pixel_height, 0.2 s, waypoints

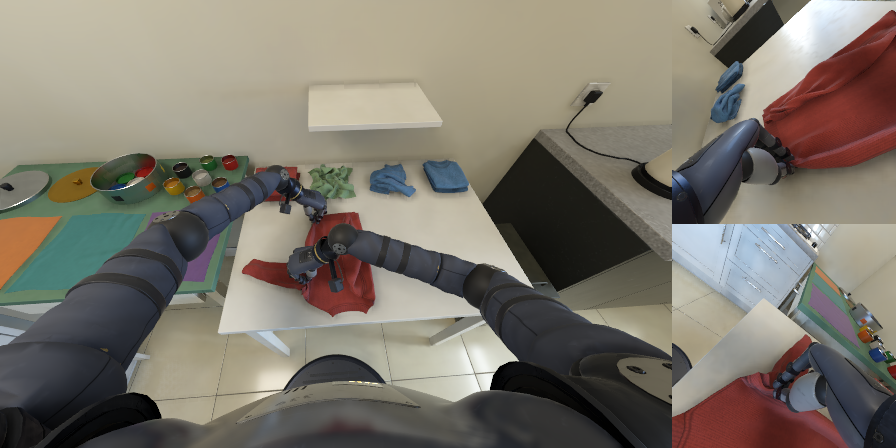R -95 625 266, -5 100 0, -100 -4 -3, 0, tips 15 37 125, 22 48 125, 8 50 126, -13 47 122, -28 49 109. L -72 637 497, -3 100 -1, -99 -3 -15, 0, tips 14 -38 126, 21 -51 126, 3 -52 125, -12 -47 122, -28 -49 109. Base. Camera 661, 0 80 60, 100 0 0

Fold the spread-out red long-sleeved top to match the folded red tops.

R305276054499500506501t504540478i496480489m496487493r500500500l500500500 L315217034500498505500t506457477i497523489m502512494r500500500l500500500 B500500500
